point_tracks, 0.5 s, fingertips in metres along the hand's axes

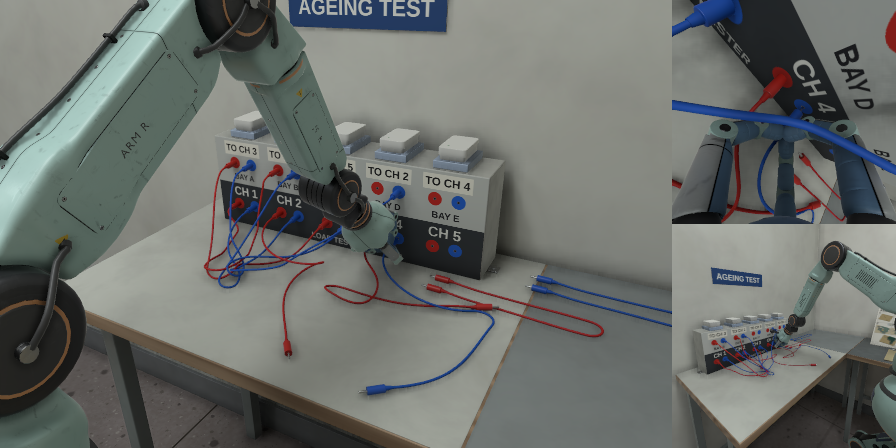R 100 45 1054, 44 40 81, 90 -23 -37, 0, tips 0 -8 133, 6 3 130, -7 7 133. Base. Camera 546, -3 -90 -43
0: (362.8, 221.4, 0.957)
1: (382.8, 247.9, 1.058)
2: (392.8, 245.6, 1.050)
3 thumb: (0.000, -0.008, 0.133)
4 index: (0.006, 0.003, 0.130)
5 middle: (-0.007, 0.007, 0.133)
base: (0.000, 0.000, 0.000)

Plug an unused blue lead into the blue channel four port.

0: (362.9, 226.3, 0.957)
1: (382.8, 247.3, 1.062)
2: (395.8, 244.0, 1.051)
3 thumb: (0.000, 0.008, 0.120)
4 index: (-0.011, -0.007, 0.115)
5 middle: (0.012, -0.007, 0.114)
